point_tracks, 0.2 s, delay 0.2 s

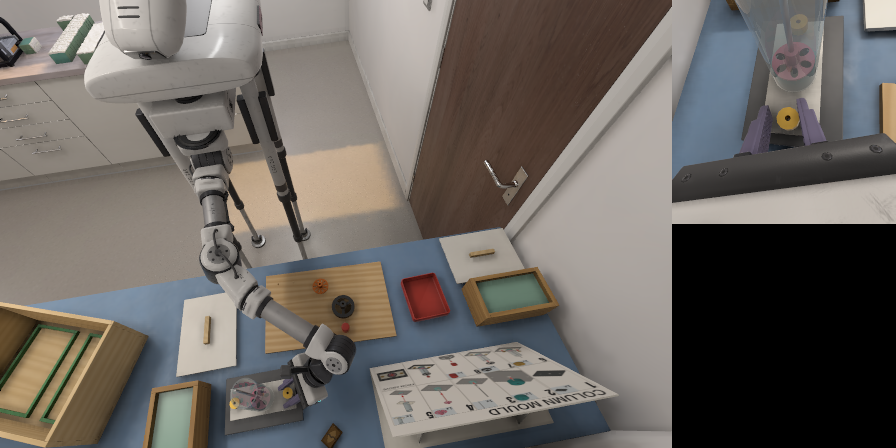R -128 439 789, -60 66 45, -42 -74 52, 32. Base. Camera 932, -5 -55 -83
0: (311.9, 373.5, 0.735)
1: (288.6, 404.8, 0.775)
2: (281.8, 383.9, 0.802)
base: (0.000, 0.000, 0.000)

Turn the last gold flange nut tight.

0: (319.7, 365.2, 0.744)
1: (296.3, 396.4, 0.785)
2: (289.3, 376.1, 0.811)
